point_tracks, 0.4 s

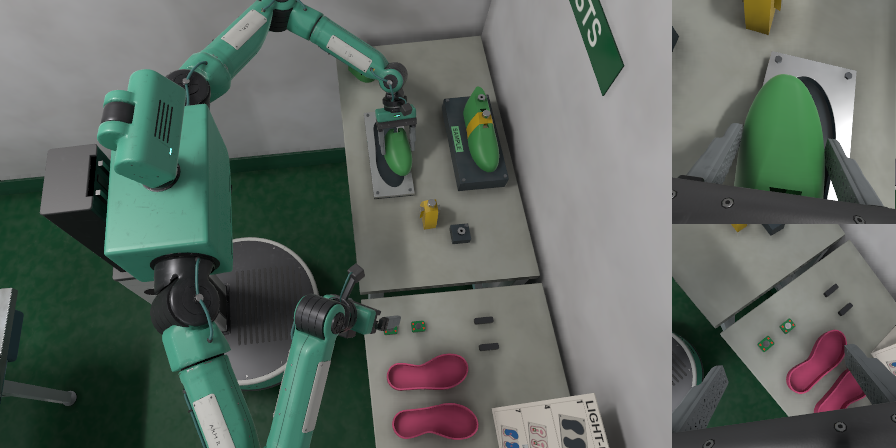R 75 188 1120, 51 10 86, 83 23 -51, 110. L 183 -224 1541, 12 86 49, -99 14 -1, 77. Base. Camera 2203, -5 -39 -92
0: (342.5, 313.4, 1.018)
1: (344.8, 301.4, 1.154)
2: (396.9, 320.5, 1.087)
10: (394.3, 107.7, 1.482)
11: (380.7, 149.4, 1.541)
12: (413.0, 144.9, 1.541)
base: (0.000, 0.000, 0.000)

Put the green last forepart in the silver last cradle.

0: (342.3, 313.3, 1.017)
1: (344.6, 301.2, 1.154)
2: (396.7, 320.3, 1.087)
10: (394.8, 109.8, 1.484)
11: (381.4, 150.6, 1.544)
12: (410.5, 147.8, 1.543)
